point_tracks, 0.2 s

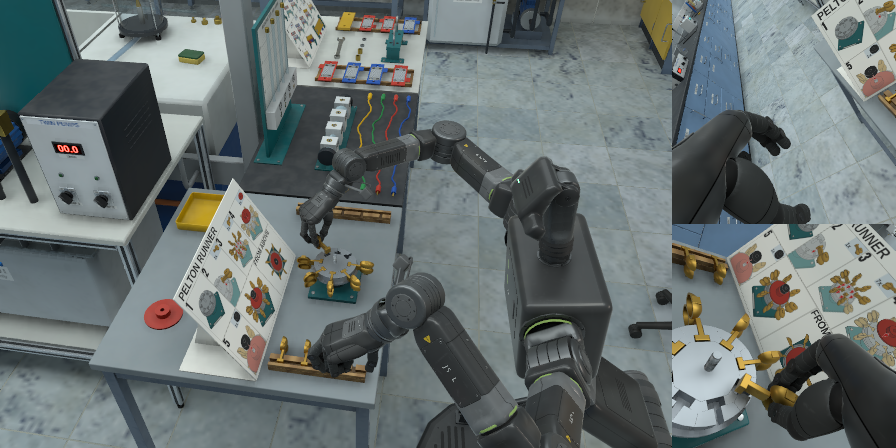R -51 43 1618, -5 80 60, -80 32 -50, 5, tips 15 35 124, 24 54 127, 6 55 125, -10 43 56, -22 42 51. L 18 242 1038, 2 75 66, 99 6 -9, 62, tips 15 -8 124, 24 -85 126, 7 -85 125, -10 -40 66, -21 -39 59. Base. Camera 1210, -2 -75 -66
0: (317.5, 202.3, 1.546)
1: (319.6, 237.3, 1.624)
2: (312.1, 240.4, 1.612)
3: (0.015, 0.035, 0.124)
4: (0.024, 0.054, 0.127)
5: (0.006, 0.055, 0.125)
6: (-0.010, 0.043, 0.056)
7: (-0.022, 0.042, 0.051)
10: (345.1, 318.6, 0.958)
11: (369.3, 365.1, 1.034)
12: (322.0, 361.4, 1.041)
13: (0.015, -0.008, 0.124)
14: (0.024, -0.085, 0.126)
15: (0.007, -0.085, 0.125)
16: (-0.010, -0.040, 0.066)
17: (-0.021, -0.039, 0.059)
base: (0.000, 0.000, 0.000)

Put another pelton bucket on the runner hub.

0: (317.0, 202.9, 1.548)
1: (319.0, 238.5, 1.624)
2: (312.8, 240.9, 1.614)
3: (0.017, 0.050, 0.119)
4: (0.022, 0.044, 0.123)
5: (0.005, 0.048, 0.122)
6: (-0.010, 0.042, 0.056)
7: (-0.021, 0.042, 0.051)
10: (345.2, 318.6, 0.958)
11: (369.4, 365.1, 1.034)
12: (321.9, 361.3, 1.041)
17: (-0.022, -0.039, 0.059)
